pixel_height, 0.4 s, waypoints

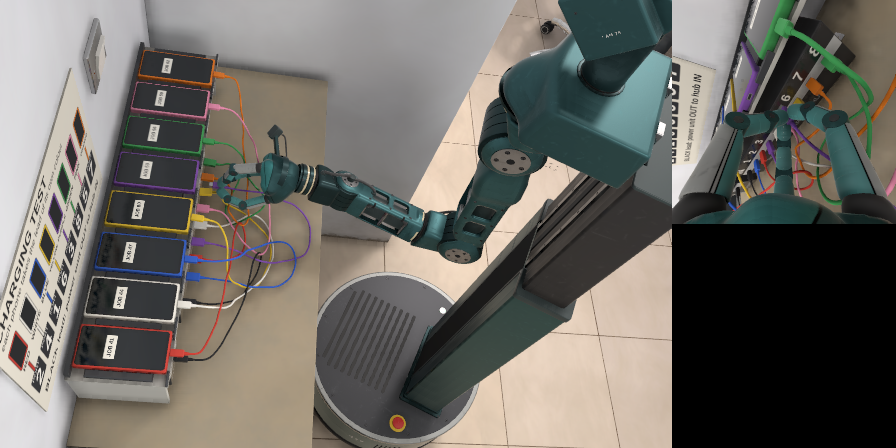R -41 1127 686, -91 40 3, 40 91 -3, 4, tips 0 -3 147, 12 7 151, -12 7 151. Base. Camera 1228, 15 87 47, 99 -17 0

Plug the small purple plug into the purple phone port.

R221178128496500494496t500500499i487493492m514492492 B500500500
